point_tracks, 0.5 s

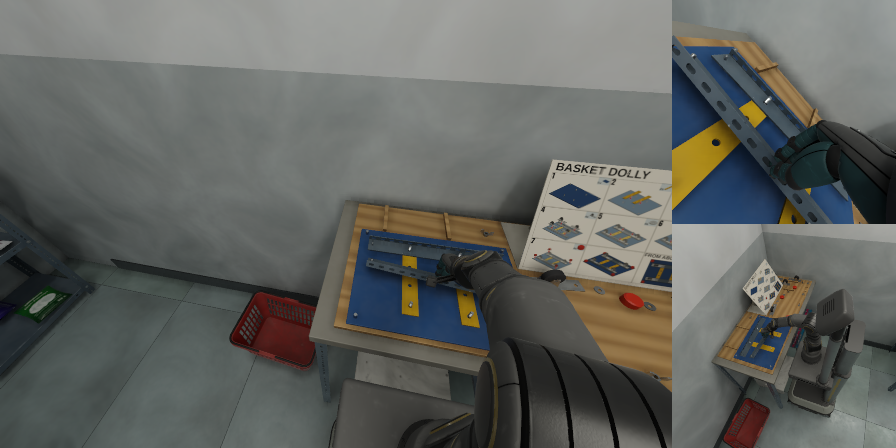R 267 142 644, 0 71 71, 19 -69 69, 0, tips 14 38 103, 20 47 106, 5 45 106. Base. Head 11 45. Camera 1496, 0 -71 -71
0: (456.6, 248.9, 0.559)
1: (440.9, 282.5, 0.637)
2: (440.2, 275.8, 0.651)
3: (0.014, 0.038, 0.103)
4: (0.020, 0.047, 0.106)
5: (0.005, 0.045, 0.106)
base: (0.000, 0.000, 0.000)
head: (0.194, 0.786)

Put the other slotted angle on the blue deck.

0: (457.5, 248.6, 0.558)
1: (441.6, 282.2, 0.636)
2: (440.8, 275.4, 0.650)
3: (0.021, 0.081, 0.065)
4: (0.013, 0.017, 0.087)
5: (0.002, 0.018, 0.084)
base: (0.000, 0.056, 0.000)
